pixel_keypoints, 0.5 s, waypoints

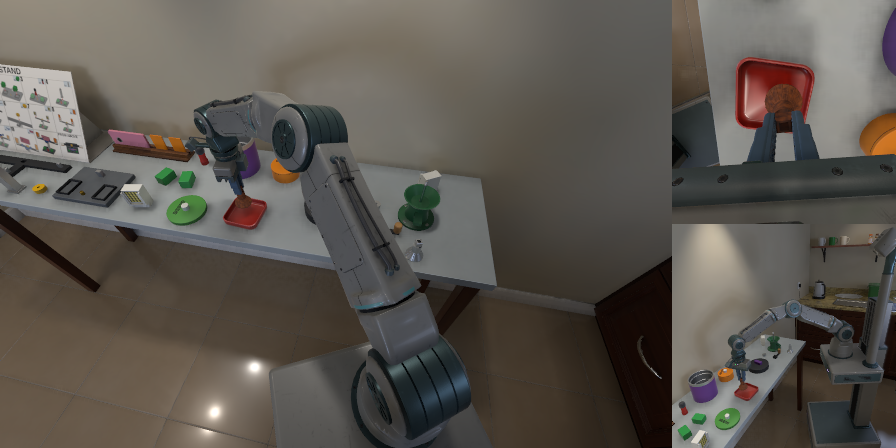R -284 -106 870, 0 62 79, 4 -78 62, 16. Base. Head -15 51. Camera 1514, 0 -63 -78

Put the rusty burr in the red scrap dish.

R393411510403462514405455503 B500500500 E500499
